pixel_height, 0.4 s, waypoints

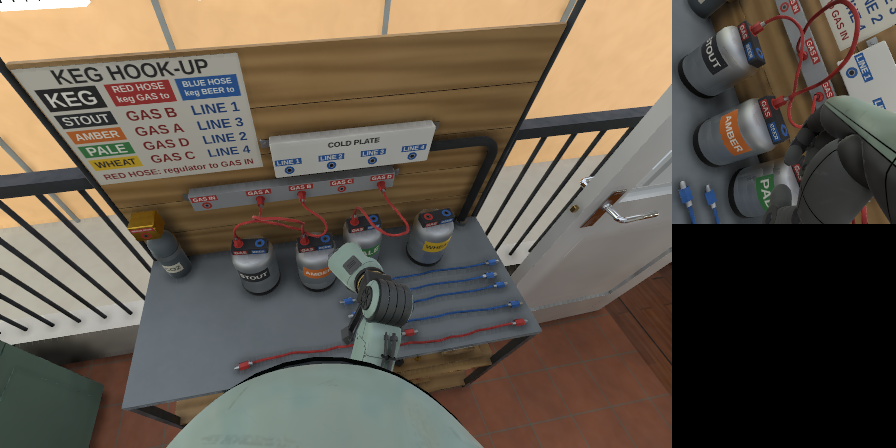R 44 698 404, 23 90 37, -64 -15 75, 14, tips 22 33 128, 23 79 131, 8 52 89, -13 48 80. Base. Camera 953, 0 78 63, 100 0 0

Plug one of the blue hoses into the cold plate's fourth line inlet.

R359294224477510527501t500500500i500500500m500500500r499500500 B500500500
